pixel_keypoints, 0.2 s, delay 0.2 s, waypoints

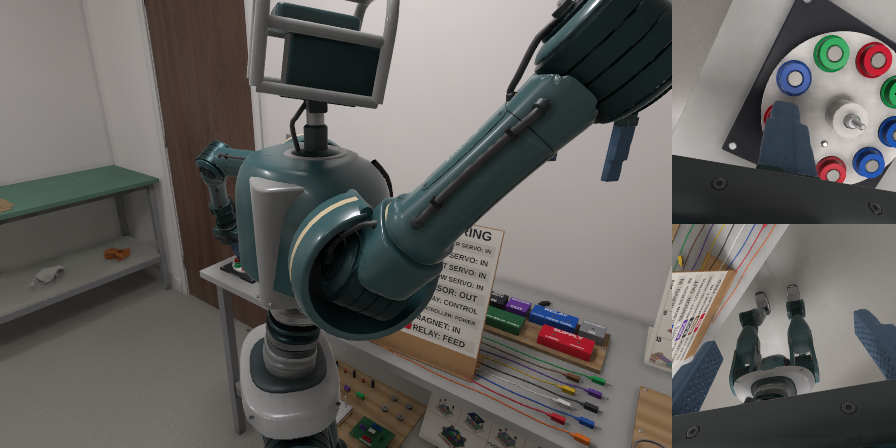R 353 -91 612, 0 93 37, 21 36 -91, 110. L -346 103 1492, 13 77 62, 92 13 -36, 0. Base. Camera 701, 0 -93 -37

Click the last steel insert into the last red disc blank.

R757277500 L393510504405548504400547504 B500500500
